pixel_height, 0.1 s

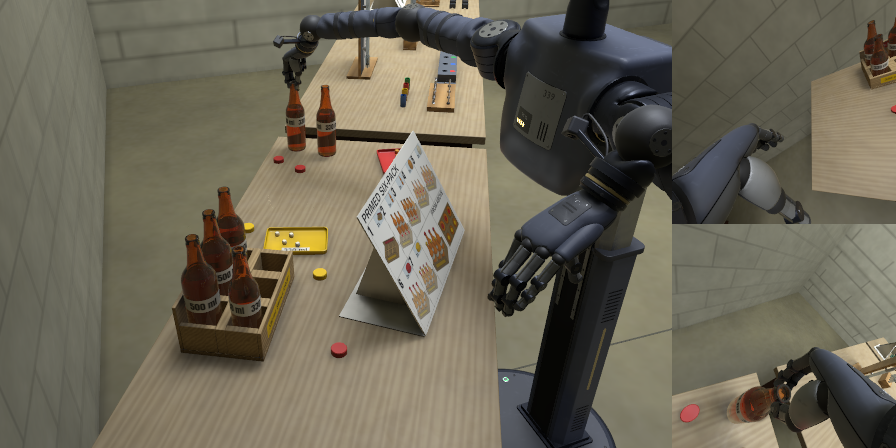R -144 684 1862, 0 100 0, -53 0 85, 16, tips 15 28 124, 24 60 126, 6 59 125, -10 41 57, -22 41 52. L 248 503 627, 0 100 0, 94 0 34, 96, tips 15 12 123, 21 -106 124, 4 -106 125, -13 -107 122, -28 -104 102. Base. Camera 903, -1 54 84, 100 2 0

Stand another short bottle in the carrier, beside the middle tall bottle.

R293081230500499500485t503522493i498487496m500490496r499501499l500501499 L537285400 B500500500
